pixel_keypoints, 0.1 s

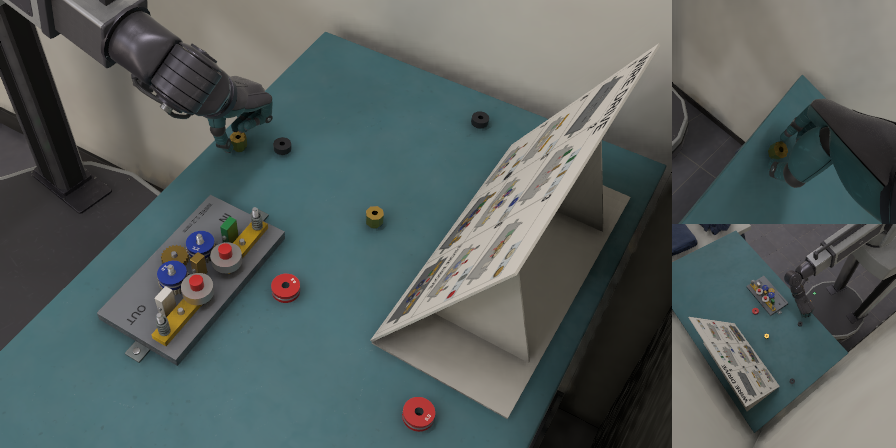R -151 -137 1224, -1 63 78, 44 -69 57, 16, tips 15 23 122, 15 71 123, 6 36 87, -9 32 78, -19 33 70. Base. Camera 890, 1 -63 -77

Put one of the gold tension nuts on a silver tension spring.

R393278504395377505405360502t500505500i500493499m500500500r500500500l500500501 B500500500
